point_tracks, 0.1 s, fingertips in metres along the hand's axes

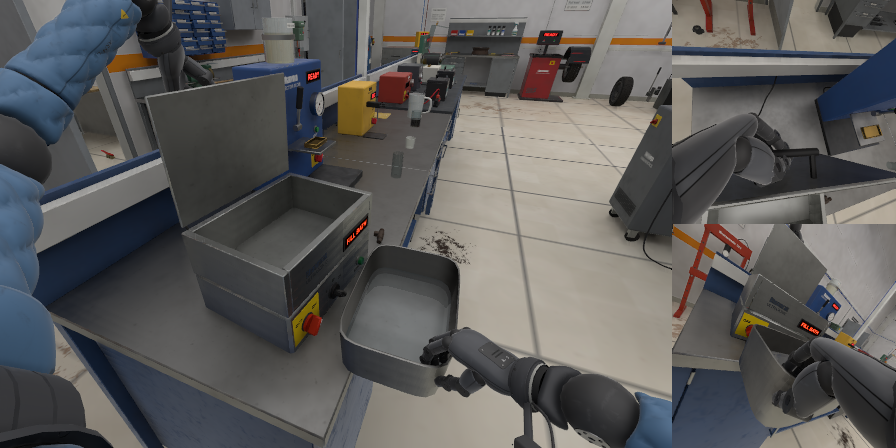R 170 249 525, -34 62 71, -44 -77 46, 11, tips 17 33 123, 25 64 124, 6 58 125, -13 56 121. L -236 -255 642, 71 29 64, 69 -43 -58, 0, tips 19 -51 119, 25 -58 125, 6 -45 121, -13 -55 121. Head 36 32. Camera 565, 0 -84 -53
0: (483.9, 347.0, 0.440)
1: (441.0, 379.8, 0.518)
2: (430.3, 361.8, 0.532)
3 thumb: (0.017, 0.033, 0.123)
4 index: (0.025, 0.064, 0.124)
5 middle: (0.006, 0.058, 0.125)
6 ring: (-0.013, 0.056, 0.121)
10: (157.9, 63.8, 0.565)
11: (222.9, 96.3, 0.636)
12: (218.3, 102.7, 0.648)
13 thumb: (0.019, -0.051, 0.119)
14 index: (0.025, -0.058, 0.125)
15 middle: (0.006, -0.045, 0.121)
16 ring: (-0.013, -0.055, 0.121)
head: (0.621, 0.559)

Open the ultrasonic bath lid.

0: (484.6, 346.4, 0.437)
1: (439.2, 375.9, 0.518)
2: (432.2, 364.1, 0.527)
3 thumb: (0.018, 0.064, 0.108)
4 index: (0.024, 0.048, 0.119)
5 middle: (0.006, 0.046, 0.118)
6 ring: (-0.013, 0.055, 0.120)
10: (150.4, 63.0, 0.569)
11: (216.1, 94.4, 0.640)
12: (211.7, 101.0, 0.652)
13 thumb: (0.021, -0.069, 0.109)
14 index: (0.023, -0.036, 0.115)
15 middle: (0.006, -0.041, 0.119)
16 ring: (-0.013, -0.052, 0.119)
head: (0.622, 0.560)
